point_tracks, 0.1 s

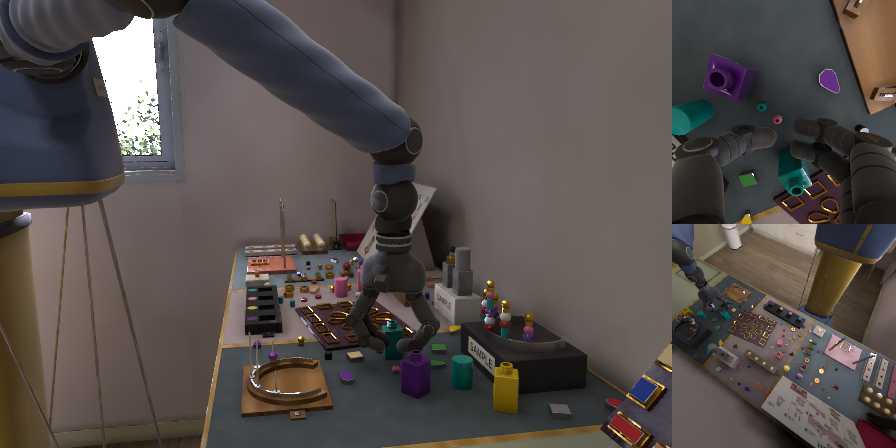R 97 217 900, 1 98 19, -92 -7 40, 17, tips 0 -20 159, 15 19 160, -15 19 160. Camera 393, -1 -99 -15
0: (392.1, 281.8, 0.878)
1: (401.3, 349.9, 0.893)
2: (381.0, 346.4, 0.908)
3: (0.000, -0.020, 0.159)
4: (0.015, 0.019, 0.160)
5: (-0.015, 0.019, 0.160)

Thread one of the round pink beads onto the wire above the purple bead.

0: (395.7, 286.3, 0.883)
1: (405.9, 354.8, 0.894)
2: (385.1, 352.1, 0.907)
